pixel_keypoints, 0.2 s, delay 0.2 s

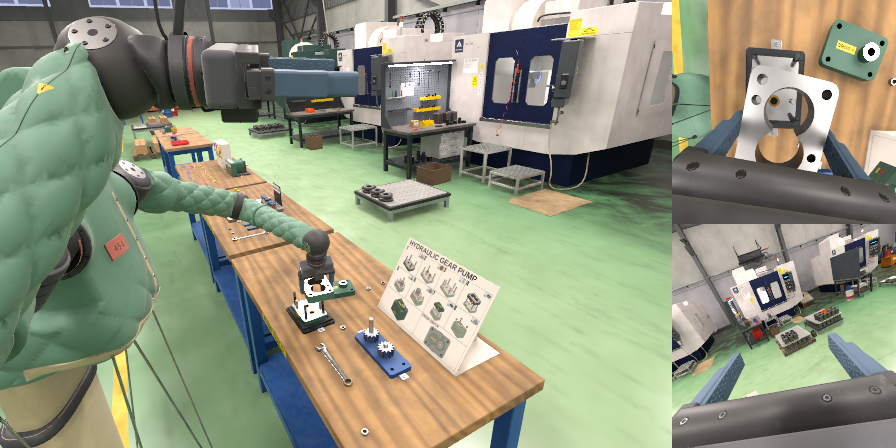R -4 -153 388, 98 -5 18, 18 47 -86, 110. L -70 227 1360, -3 80 60, 95 -17 27, 96. Base. Camera 881, -5 -92 -38

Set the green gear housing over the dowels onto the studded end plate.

R374273502485266501507291502 L471552532483581533457593526 B500500500
